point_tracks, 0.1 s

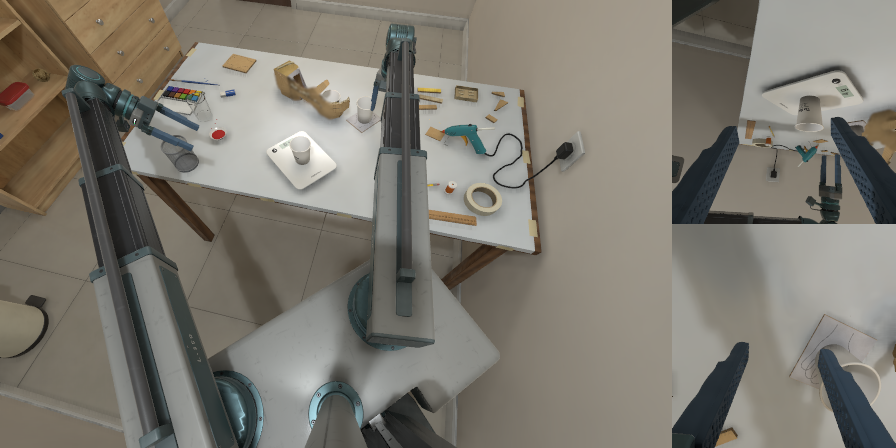R 159 -387 962, -4 44 90, -88 -44 17, 60. L -412 -250 803, 75 32 59, -10 -81 57, 80. Camera 798, 0 -46 -89
0: (389.2, 78.1, 0.854)
1: (392.4, 114.1, 0.955)
2: (371.0, 105.4, 0.969)
10: (141.9, 112.1, 0.733)
11: (193.5, 124.4, 0.831)
12: (186.8, 146.7, 0.774)

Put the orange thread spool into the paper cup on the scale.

0: (401.1, 86.3, 0.838)
1: (403.5, 122.2, 0.938)
2: (381.4, 113.4, 0.952)
10: (141.9, 112.1, 0.733)
11: (193.5, 124.5, 0.832)
12: (186.8, 146.8, 0.774)
